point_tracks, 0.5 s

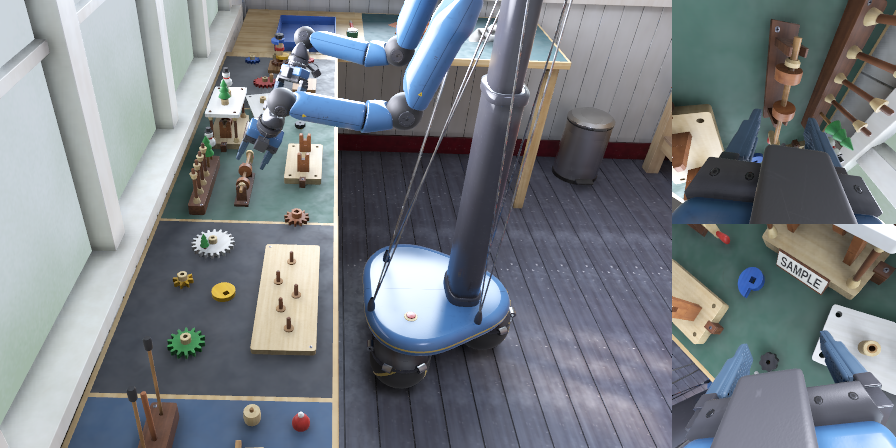R -170 -410 2012, -30 95 12, -74 -31 59, 94. L -238 -184 1678, -44 57 69, -89 -37 -27, 60. Base. Camera 1774, 3 -80 -59
0: (295.3, 67.3, 1.997)
1: (296.7, 105.3, 1.978)
2: (273.4, 98.7, 2.045)
10: (266.2, 128.8, 1.596)
11: (237.5, 152.2, 1.668)
12: (263.8, 163.4, 1.689)
base: (0.000, 0.000, 0.000)

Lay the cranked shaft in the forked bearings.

0: (285.5, 56.7, 2.049)
1: (276.3, 94.2, 2.052)
2: (267.4, 82.1, 2.138)
10: (266.2, 128.9, 1.596)
11: (237.5, 152.2, 1.668)
12: (263.8, 163.5, 1.689)
base: (0.000, 0.000, -0.001)
